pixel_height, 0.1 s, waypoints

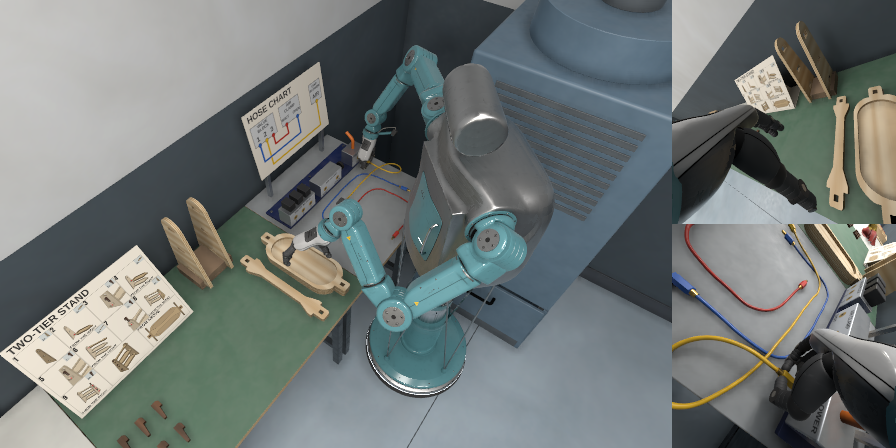R 132 1282 1332, 15 95 28, -57 31 -76, 2, tips 18 34 106, 19 58 107, 6 45 63. L -84 1029 683, 0 100 0, 99 0 13, 96, tips 15 12 123, 21 -106 124, 4 -106 125. Base. Camera 1315, 0 79 62, 100 0 0

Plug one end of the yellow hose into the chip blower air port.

R366161033500500500498t503519489i504481487m500500500 B500499500
